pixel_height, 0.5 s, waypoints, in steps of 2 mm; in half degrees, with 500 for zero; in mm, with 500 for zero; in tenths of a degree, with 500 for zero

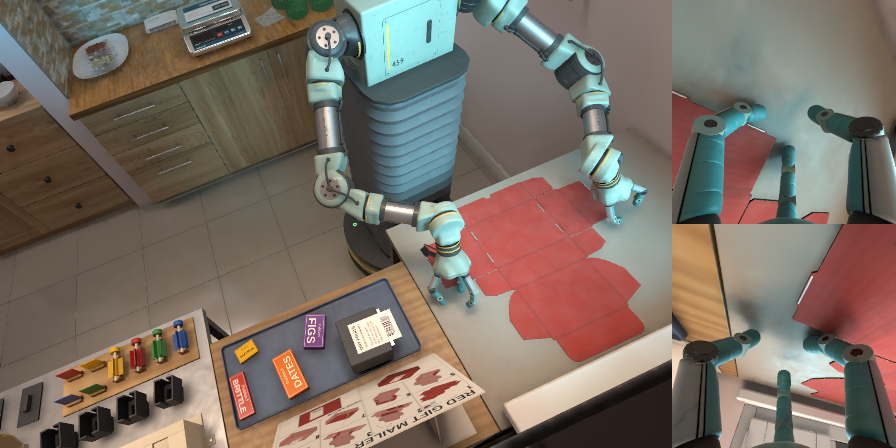R 168 1000 418, 14 88 -45, 98 -5 20, 56, tips 0 -39 146, 24 19 144, -33 19 147. L 659 1003 659, 53 85 -3, 84 -53 -3, 57, tips 0 39 147, 31 -12 145, -34 -12 145. Base. Camera 1802, -13 82 56, 99 16 0

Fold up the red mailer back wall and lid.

R434280398500500501512t500500500i519505504m500500500 L590196396501500501512t500500499i507488503m500487502 B500500500
